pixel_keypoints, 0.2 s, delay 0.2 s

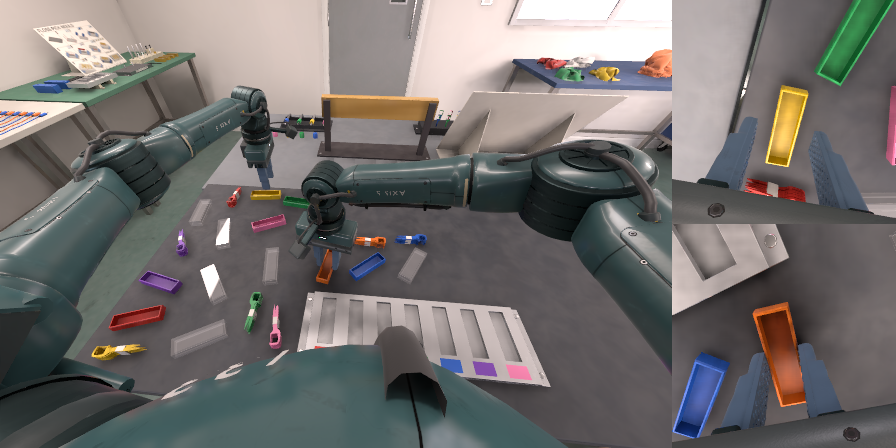R -18 83 534, 0 70 71, -96 -21 20, 25. L -196 -128 689, -1 69 73, 1 73 -69, 44. Base. Head 13 46. Camera 468, 0 -70 -72

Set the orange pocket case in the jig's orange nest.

R497489361506556386487551383 L422373499429442500433422500 B500500500
